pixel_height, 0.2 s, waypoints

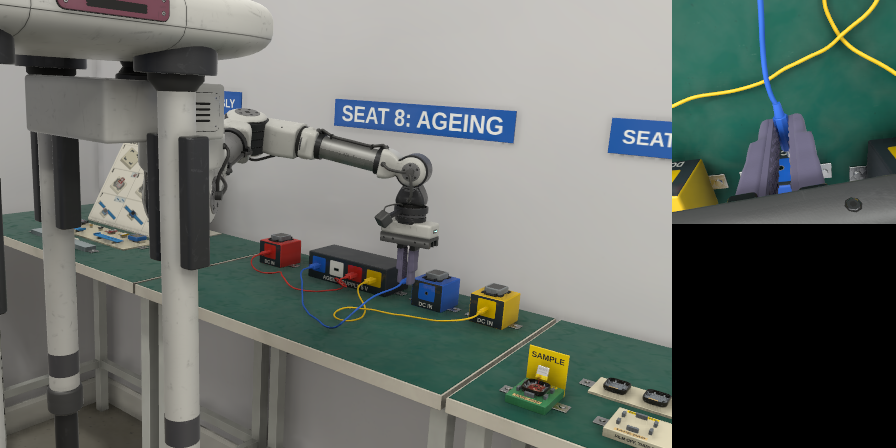R 165 383 1321, 0 100 -1, -84 1 54, 10. Base. Camera 466, 1 21 98, 100 -5 0

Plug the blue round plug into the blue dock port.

R416289053500510499490 B500500500
